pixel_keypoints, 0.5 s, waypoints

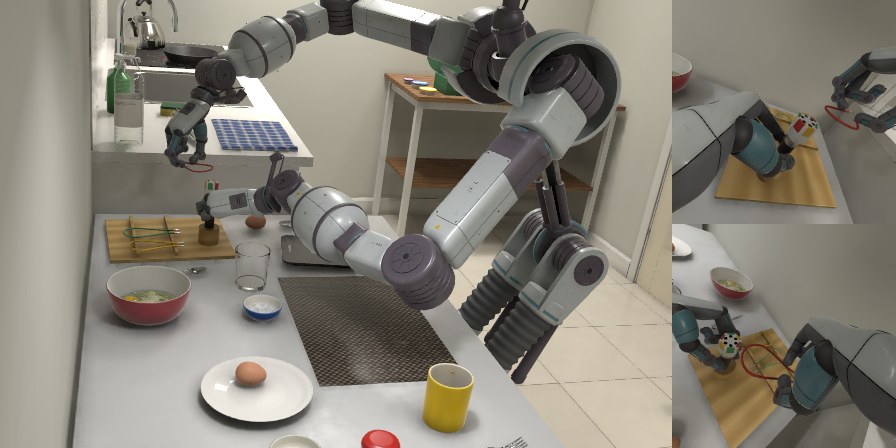R -385 -149 1950, -7 94 33, -63 21 -74, 9, tips 24 37 133, 26 76 136, 9 55 81. L -315 -31 1904, -50 22 84, 84 -12 53, 8, tips 22 -37 154, 24 -75 155, 9 -56 78. Base. Camera 808, 11 -92 -37

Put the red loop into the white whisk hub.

R353327498356399486349398492t500503499i501496498m500500500 L392462500377479499370481501t501491498i501509497m500500500 B500500500
